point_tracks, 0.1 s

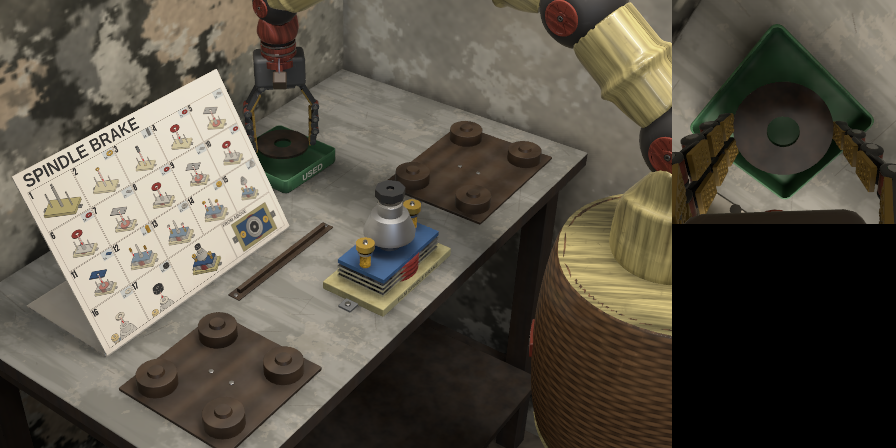R -100 -161 1959, 1 81 58, 99 -7 8, 97. Base. Camera 1072, -1 -81 -58
0: (279.4, 81.1, 1.889)
1: (250.9, 139.8, 1.954)
2: (312.9, 135.9, 1.964)
base: (0.000, 0.000, 0.000)

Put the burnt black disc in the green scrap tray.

0: (279.0, 82.9, 1.891)
1: (254.6, 141.3, 1.957)
2: (308.6, 137.8, 1.966)
